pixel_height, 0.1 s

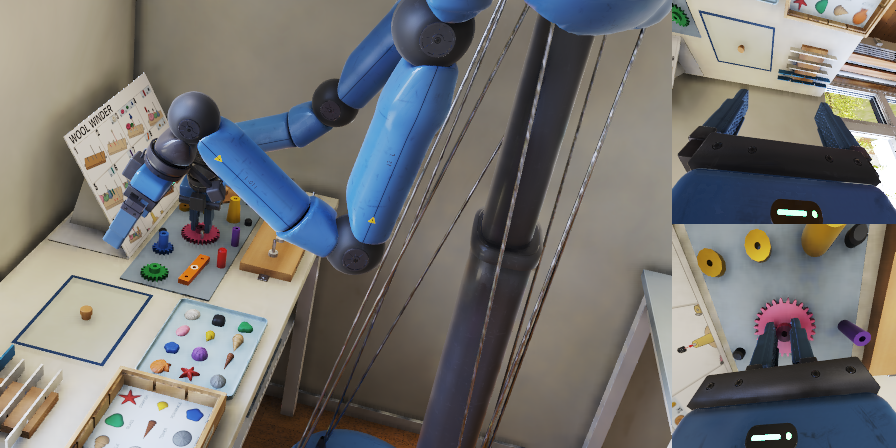R -161 1039 1707, 2 98 17, 99 0 -15, 21. L -223 715 1154, -42 90 9, -20 0 -98, 94. Base. Camera 1071, 8 50 86, 99 -15 0

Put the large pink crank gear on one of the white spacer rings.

R201219044500500500479 L128221356 B500500500
